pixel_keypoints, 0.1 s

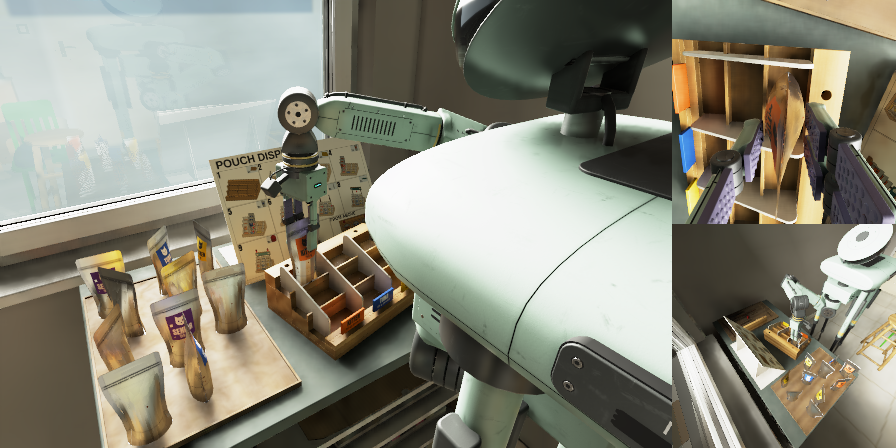R -63 26 805, 0 89 45, -74 -30 60, 31. Base. Camera 585, 0 -88 -48

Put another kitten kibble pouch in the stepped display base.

R465432499 B500500500
